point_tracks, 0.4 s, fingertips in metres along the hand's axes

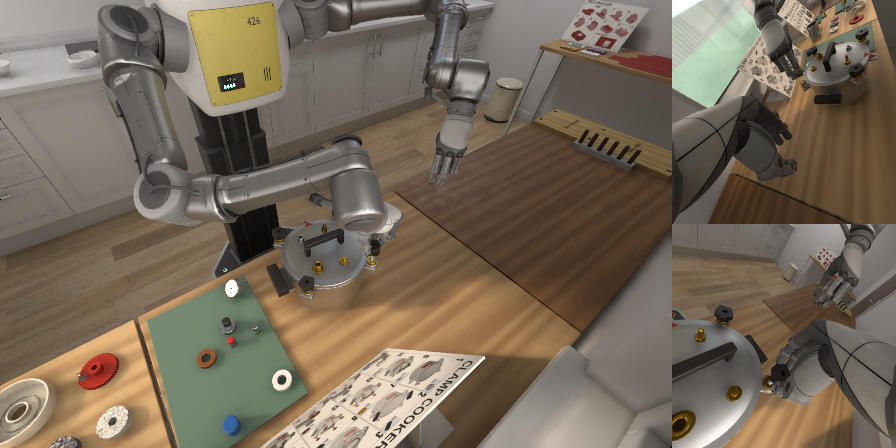R 81 44 683, -3 70 71, 62 -55 56, 26, tips 15 30 134, 26 71 135, 6 72 135, -11 47 60. L 261 -128 801, -2 71 71, 30 -67 68, 32, tips 15 -27 135, 26 -74 136, 7 -75 136, -11 -43 71. Base. Camera 703, 2 -71 -71
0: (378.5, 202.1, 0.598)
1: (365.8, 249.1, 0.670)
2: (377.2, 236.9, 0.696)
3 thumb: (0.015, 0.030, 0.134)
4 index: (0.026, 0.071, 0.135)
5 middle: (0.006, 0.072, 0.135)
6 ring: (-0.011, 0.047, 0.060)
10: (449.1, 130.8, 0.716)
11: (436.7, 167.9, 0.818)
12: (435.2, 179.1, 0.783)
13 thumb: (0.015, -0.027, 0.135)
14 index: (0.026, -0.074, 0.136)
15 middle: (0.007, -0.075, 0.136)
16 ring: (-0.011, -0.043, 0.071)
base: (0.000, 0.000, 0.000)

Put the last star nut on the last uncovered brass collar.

0: (379.6, 203.3, 0.602)
1: (369.2, 248.1, 0.678)
2: (376.8, 239.8, 0.696)
3 thumb: (0.014, 0.054, 0.126)
4 index: (0.024, 0.061, 0.132)
5 middle: (0.006, 0.059, 0.130)
10: (448.6, 130.6, 0.715)
11: (436.2, 167.8, 0.817)
12: (434.7, 179.0, 0.782)
13 thumb: (0.014, -0.027, 0.134)
15 middle: (0.007, -0.075, 0.135)
